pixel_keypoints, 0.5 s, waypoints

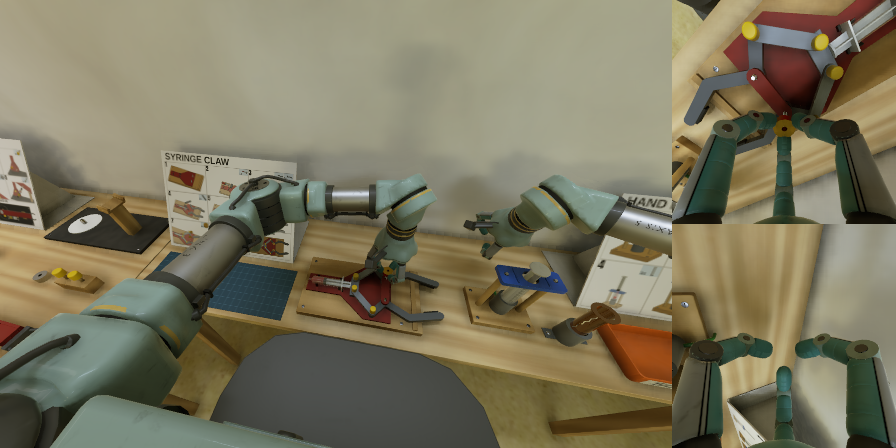R 412 42 608, 16 33 93, 55 -81 20, 29, tips 0 -22 133, 19 11 132, -19 11 133. L 135 120 583, 0 71 71, -96 -20 20, 20, tips 0 18 146, 16 -9 145, -15 -8 145. Base. Camera 580, 0 -71 -71

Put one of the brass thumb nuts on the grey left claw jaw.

R676500500646535498656509501t500499499i500500500m501500500 L559523504546567501556569506t500491496i491507495m508506496
